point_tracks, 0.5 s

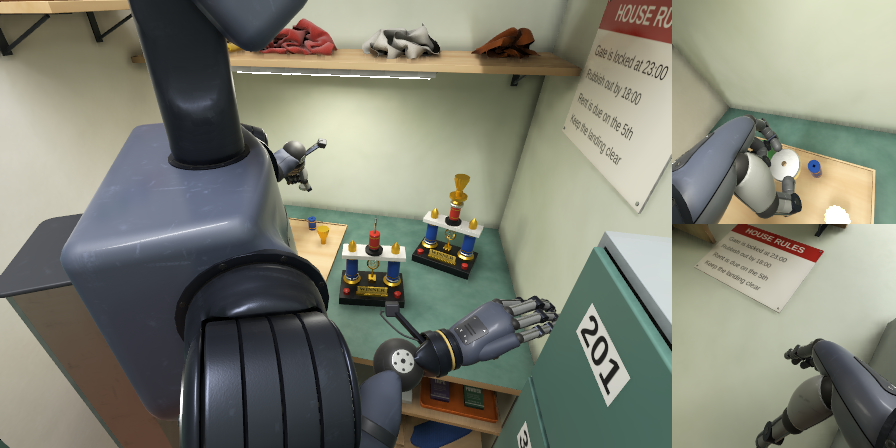R 299 176 570, 82 32 48, 51 -79 -35, 96, tips 15 -12 123, 21 106 124, 4 106 125, -13 107 122, -28 104 102. L -111 -133 1245, 27 72 65, 48 48 -73, 22, tips 17 -21 107, 17 -71 108, 6 -45 63, -10 -42 56, -22 -42 51. Base. Camera 1602, -1 -83 -55
0: (470.1, 315.7, 0.513)
1: (492.7, 352.4, 0.591)
2: (541.3, 304.7, 0.550)
3: (0.015, -0.012, 0.123)
4: (0.021, 0.106, 0.124)
5: (0.004, 0.106, 0.125)
6: (-0.013, 0.107, 0.122)
7: (-0.028, 0.104, 0.102)
10: (292.6, 158.4, 1.168)
11: (306.6, 188.6, 1.229)
12: (301.7, 183.9, 1.261)
13: (0.017, -0.021, 0.107)
14: (0.017, -0.071, 0.108)
15: (0.006, -0.045, 0.063)
16: (-0.010, -0.042, 0.056)
17: (-0.022, -0.042, 0.051)
base: (0.000, 0.000, 0.000)

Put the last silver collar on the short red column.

0: (470.1, 315.6, 0.513)
1: (492.7, 352.2, 0.591)
2: (541.3, 304.6, 0.550)
10: (307.9, 161.4, 1.105)
11: (320.6, 194.1, 1.161)
12: (319.7, 190.3, 1.183)
13: (0.016, -0.027, 0.105)
14: (0.018, -0.062, 0.105)
